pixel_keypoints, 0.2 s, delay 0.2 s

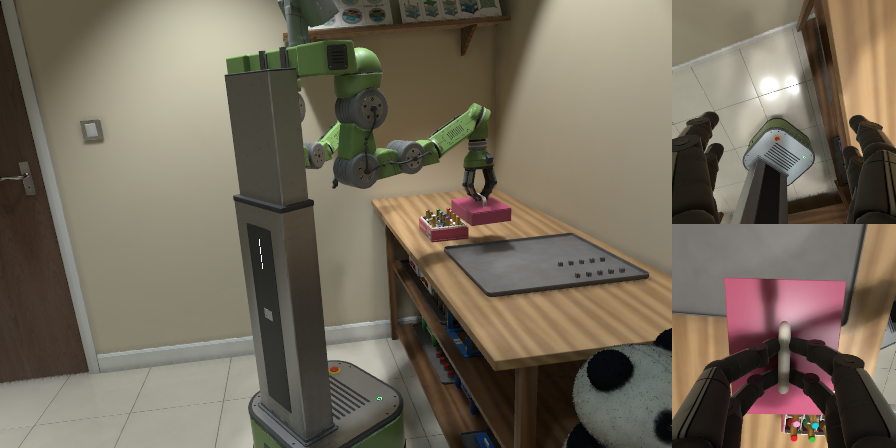R 474 -93 1690, 10 98 18, -98 13 -18, 5, tips 18 -10 146, 18 12 146, -18 9 146, -18 -11 145. L 68 -167 2153, 8 96 27, 97 -1 -24, 126, tips 18 74 147, 18 -74 147, -18 -74 147, -18 74 147. Base. Camera 581, -8 -96 -27

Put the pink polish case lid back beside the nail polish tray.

R657409445662467444656467445t500520489i500468481m500470482r500529483 L513397500532438500498440500 B500500500
